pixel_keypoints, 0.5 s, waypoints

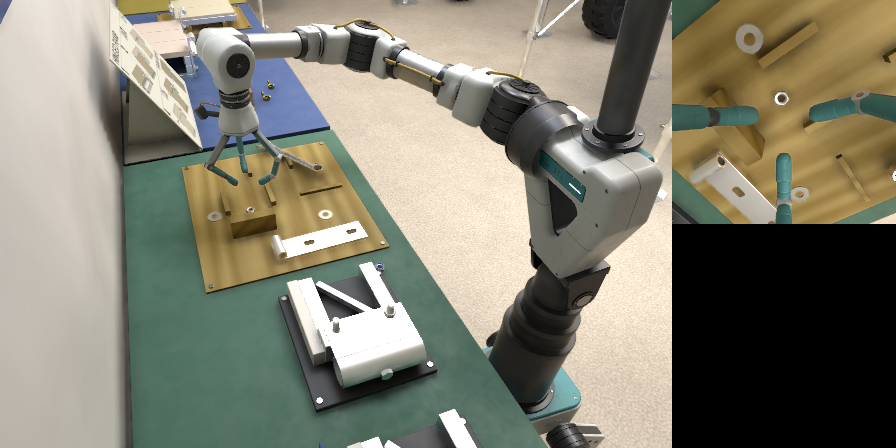R -201 -91 1080, -1 75 66, 69 -48 54, 51, tips 0 -31 173, 27 16 176, -29 17 181. Base. Camera 730, 0 -75 -66

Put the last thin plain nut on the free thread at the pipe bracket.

R408395527405467531423452520t500510494i492495491m509495486 B500500500
